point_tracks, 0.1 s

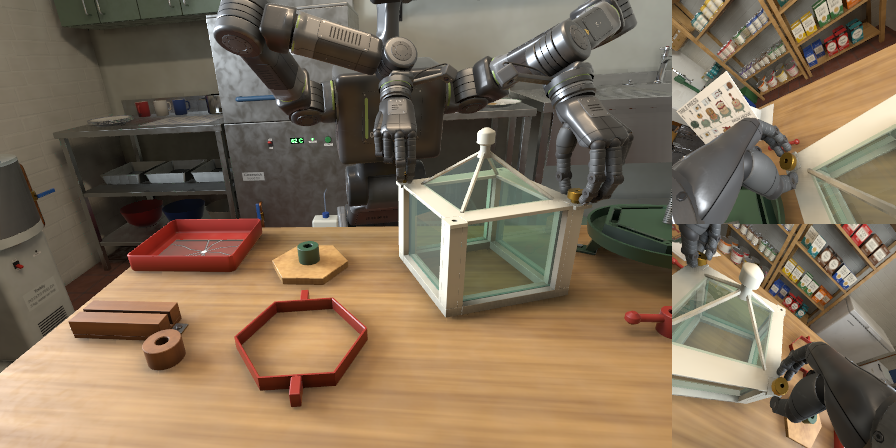R 131 -100 754, 6 92 39, -12 40 -91, 31, tips 15 23 125, 23 70 126, 6 69 125, -10 40 65, -22 39 58. L 371 -52 602, 6 91 40, -23 -38 90, 31, tips 15 -24 124, 24 -70 125, 7 -70 125, -10 -41 64, -22 -39 59. Base. Camera 399, -7 -92 -39
0: (403.7, 106.8, 0.707)
1: (402.9, 167.7, 0.777)
2: (403.8, 175.1, 0.731)
3: (0.015, 0.023, 0.125)
4: (0.023, 0.070, 0.126)
5: (0.006, 0.069, 0.125)
6: (-0.010, 0.040, 0.065)
7: (-0.022, 0.039, 0.058)
10: (592.8, 108.7, 0.554)
11: (564.4, 184.5, 0.624)
12: (590.6, 194.5, 0.579)
13: (0.015, -0.024, 0.124)
14: (0.024, -0.070, 0.125)
15: (0.007, -0.070, 0.125)
16: (-0.010, -0.041, 0.064)
17: (-0.022, -0.039, 0.059)
base: (0.000, 0.000, 0.000)

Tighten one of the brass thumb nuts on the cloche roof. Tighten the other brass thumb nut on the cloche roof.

0: (403.5, 106.9, 0.707)
1: (397.5, 168.2, 0.777)
2: (408.9, 174.8, 0.731)
7: (-0.021, 0.039, 0.059)
10: (592.5, 108.2, 0.553)
11: (559.2, 185.7, 0.619)
12: (595.3, 192.7, 0.582)
15: (0.006, -0.070, 0.125)
16: (-0.010, -0.041, 0.065)
